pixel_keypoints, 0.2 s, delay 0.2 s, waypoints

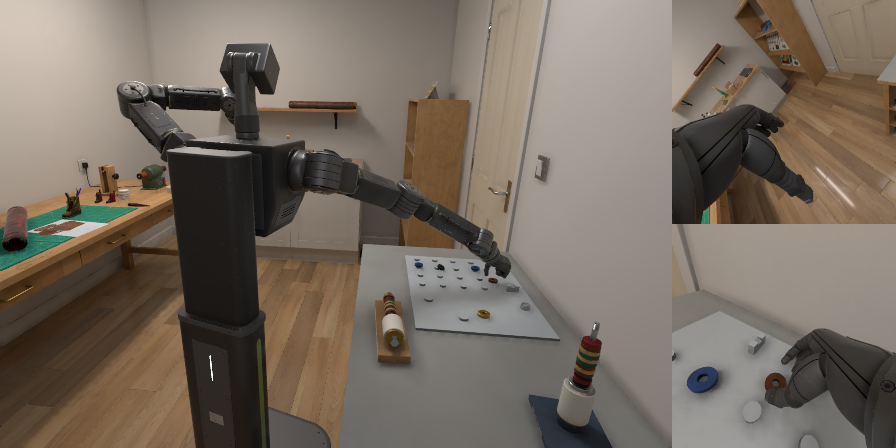R 561 176 1356, 1 71 70, 100 2 -3, 25, tips 12 13 105, 12 65 105, 5 36 62, -8 34 55, -18 33 50. L -333 -293 1480, -2 95 31, -38 28 -88, 81, tips 13 10 103, 18 -89 104, 3 -89 105, -11 -90 102, -24 -88 86. Base. Camera 626, 2 -95 -31

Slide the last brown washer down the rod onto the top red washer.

R666548506651580505661581505t500500500i500500500m500500500r500500500l500500500 L412338499406388499421383499 B499500500
